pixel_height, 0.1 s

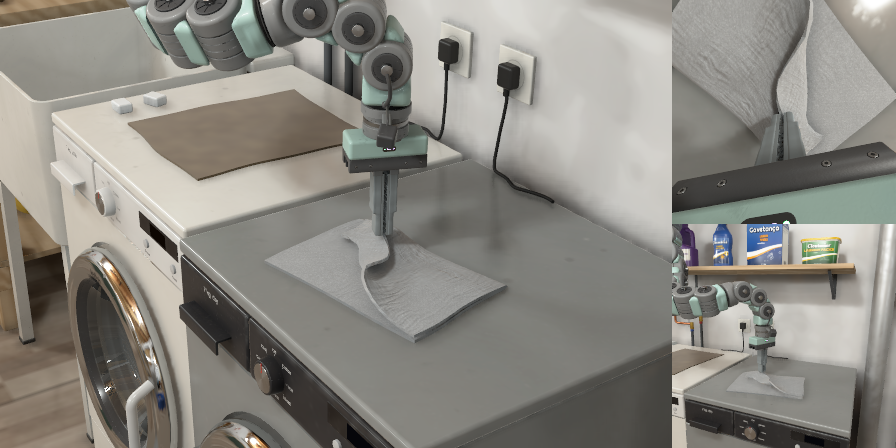R 69 696 1370, -1 100 1, -98 0 -20, 3. Base. Camera 749, 0 45 89, 100 0 0

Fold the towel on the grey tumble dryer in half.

R368217065502500493499 B500500500
